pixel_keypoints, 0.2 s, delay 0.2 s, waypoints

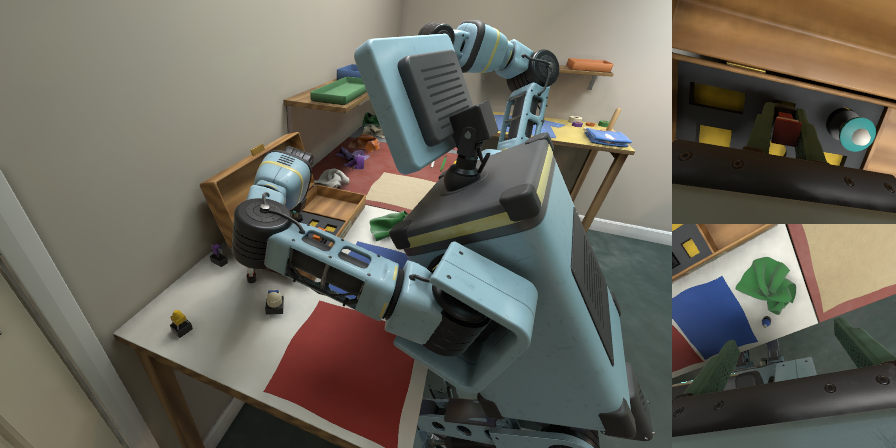R 237 -277 918, -3 84 55, 54 -45 71, 110. L -153 3 954, -26 75 61, 38 -50 78, 23. Base. Camera 1374, 3 -84 -55

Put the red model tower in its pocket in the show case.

R591282500 L454452503449497499444507507 B499500500
